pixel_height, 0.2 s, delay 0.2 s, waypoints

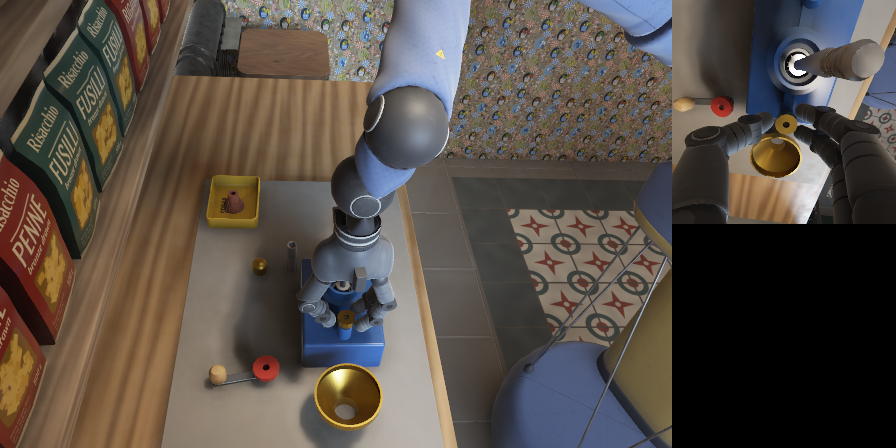R 62 708 491, 0 100 -1, 98 1 19, 26, tips 0 -25 176, 15 23 177, -15 24 178. Camera 843, 5 72 69, 100 -7 0

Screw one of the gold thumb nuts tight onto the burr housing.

R344315134500430501489t500507499i500496500m500494499
